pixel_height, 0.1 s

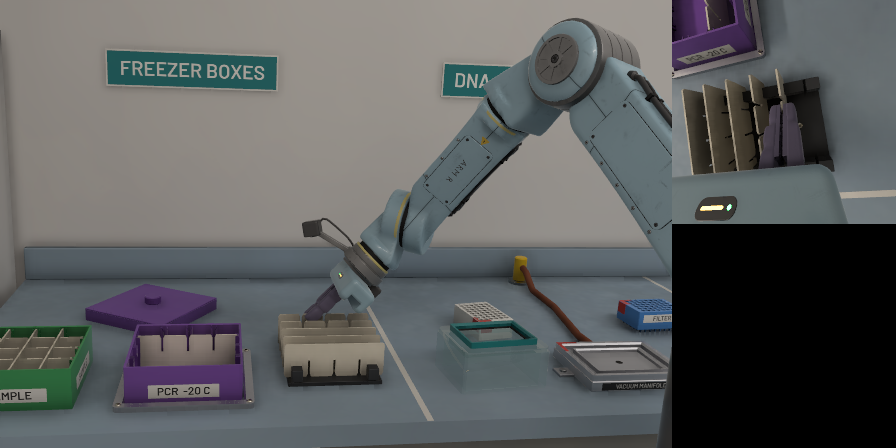R -17 367 1002, -69 71 -10, -14 0 99, 1. Camera 419, 1 23 97, 100 -4 0

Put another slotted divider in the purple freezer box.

R313311054500500500499
